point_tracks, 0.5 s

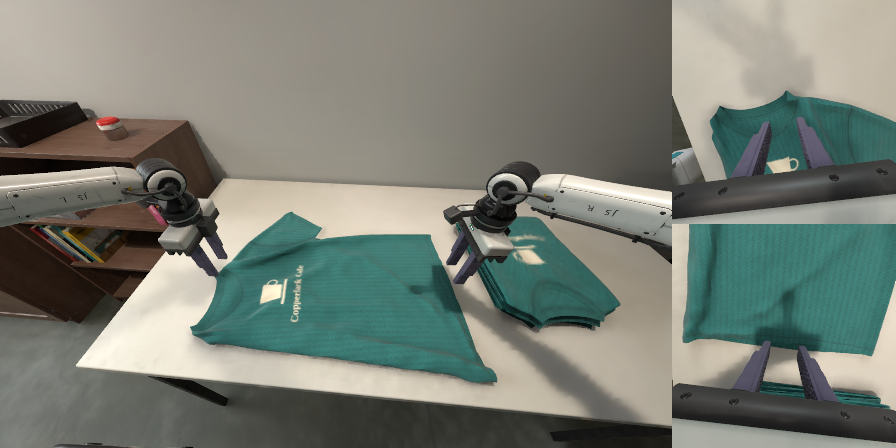R 302 116 563, 0 72 70, 4 -70 72, 44. L -309 102 582, 0 70 71, 9 -71 70, 42. Base. Camera 576, 0 -71 -70
0: (476.1, 236.9, 0.479)
1: (459.7, 280.2, 0.540)
2: (450.9, 258.8, 0.586)
10: (195.4, 231.1, 0.497)
11: (221.3, 252.9, 0.604)
12: (210.2, 272.6, 0.560)
base: (0.000, 0.000, 0.000)

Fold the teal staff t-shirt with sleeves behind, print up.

0: (455.4, 223.7, 0.557)
1: (443.5, 262.7, 0.619)
2: (436.0, 244.8, 0.664)
10: (214.7, 223.0, 0.562)
11: (235.0, 244.3, 0.668)
12: (225.9, 261.3, 0.624)
